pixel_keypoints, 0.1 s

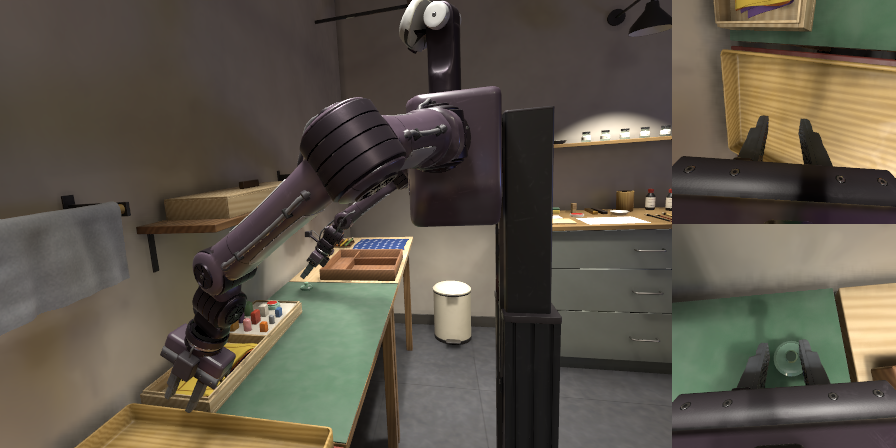R -126 205 1564, -56 78 30, 26 -18 95, 34. L -272 306 674, -41 87 28, 87 46 -16, 34. Base. Camera 519, -7 -98 -17

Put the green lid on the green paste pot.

R484546507467581508472575507 L367677500 B500500500
